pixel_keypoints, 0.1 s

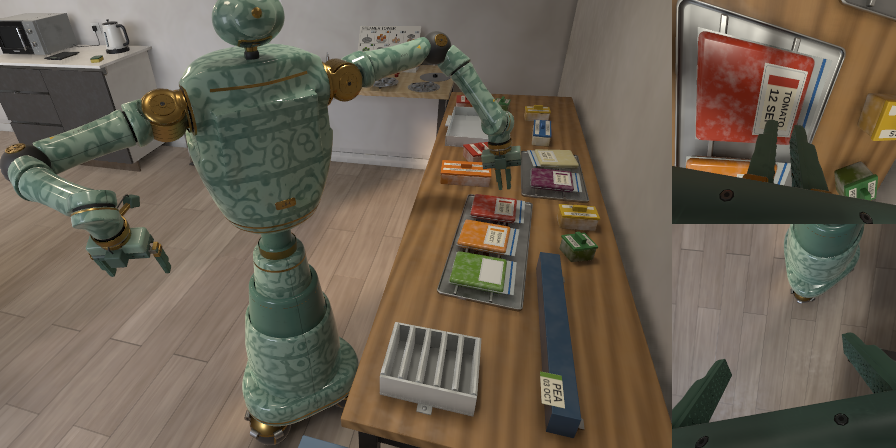R -430 97 996, 4 59 81, 100 -6 0, 110. L 536 -123 1451, 27 85 46, 90 -5 -44, 14. Base. Camera 1702, -6 -83 -55

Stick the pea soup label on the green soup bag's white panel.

R280518500 L663383496673435496662436496 B500500500
